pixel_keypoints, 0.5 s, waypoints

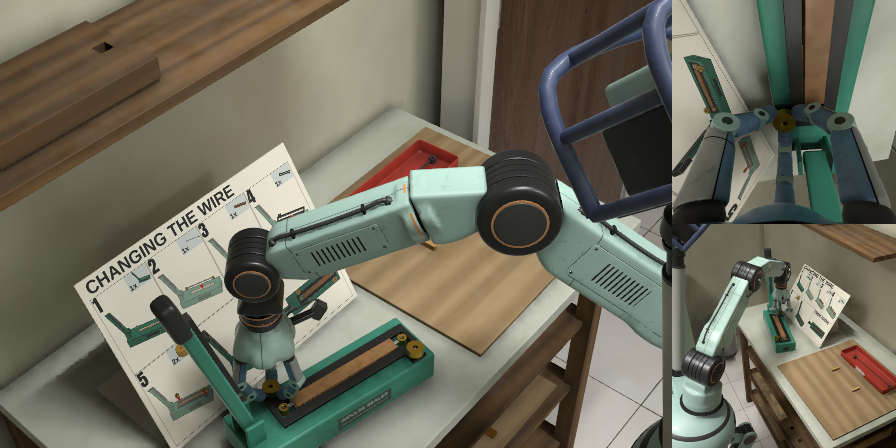R -96 240 1433, 4 74 67, 1 67 -75, 20, tips 0 -18 146, 16 9 146, -15 10 146. Base. Camera 1214, -4 -74 -67

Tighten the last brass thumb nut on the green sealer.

R427658500441732494428746506t500514493i483492491m517486489 B500500500
